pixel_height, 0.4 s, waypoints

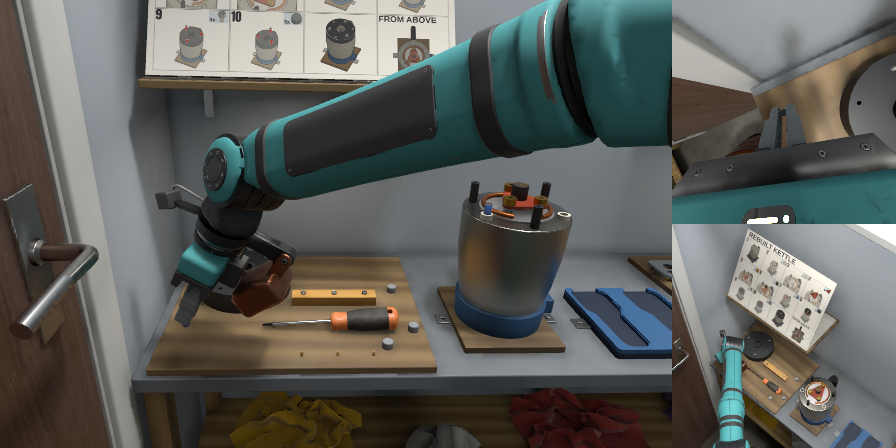R -191 379 552, -42 91 6, 14 0 99, 9. Base. Camera 451, 1 41 91, 100 -3 0

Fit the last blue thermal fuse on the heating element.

R307261144501500499498 B500500500
